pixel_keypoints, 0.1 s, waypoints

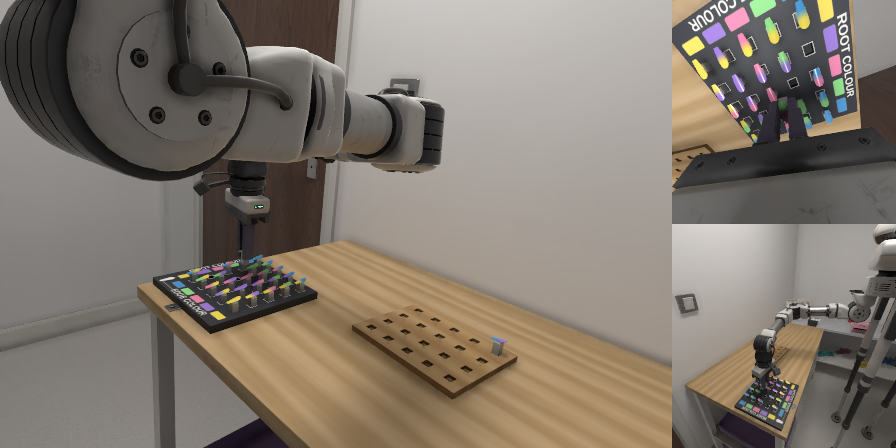R -182 56 855, -8 96 27, -56 -27 78, 12. Base. Camera 382, 9 -96 -27

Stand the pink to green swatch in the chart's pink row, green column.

R404461511406550516399544507 B500500500
